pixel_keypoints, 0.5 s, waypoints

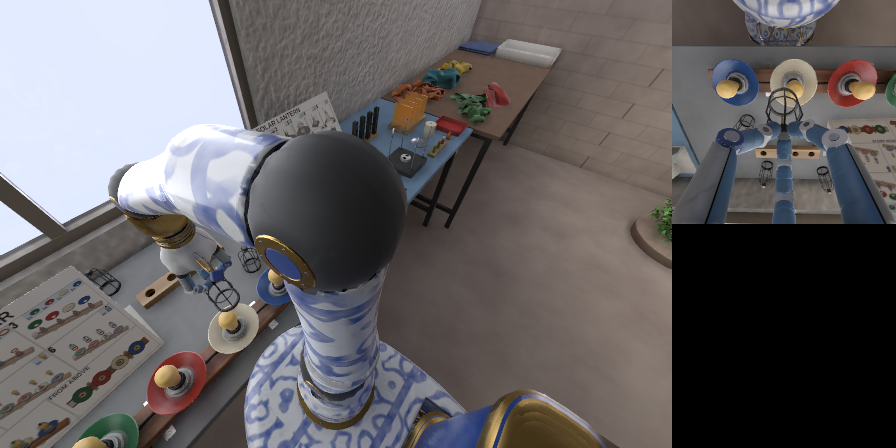R -263 113 559, -1 63 77, -93 28 -23, 10, tips 0 -13 146, 11 6 146, -11 7 146. Base. Camera 1602, 0 -65 -76

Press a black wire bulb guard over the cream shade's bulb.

R344553481375598480364603484t500514493i484491490m517490489 B500500500
